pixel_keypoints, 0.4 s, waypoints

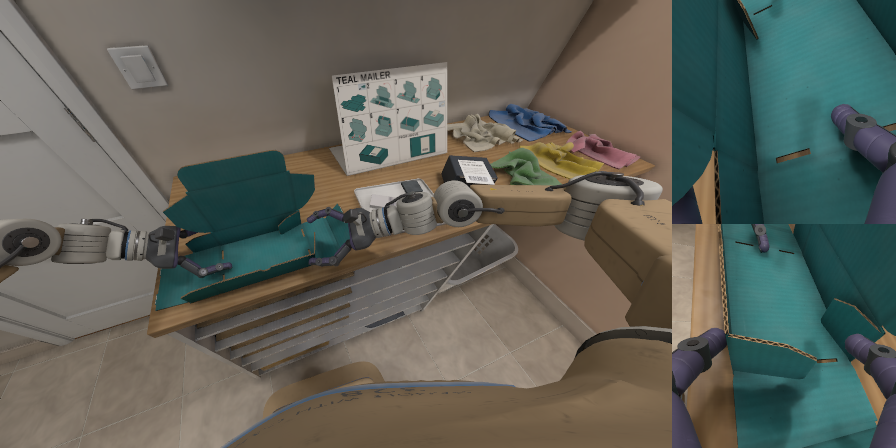R -53 38 525, -90 25 35, -10 -91 40, 86, tips 0 -50 146, 0 53 146. L -269 60 546, 77 10 62, 18 91 -37, 70, tips 0 43 146, 0 -43 146. Base. Camera 482, 0 -66 -76

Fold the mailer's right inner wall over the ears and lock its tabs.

R516487515476550508465492486t500501500i500495500 L330537511392561519391518505t500497500i500517498 B500500500
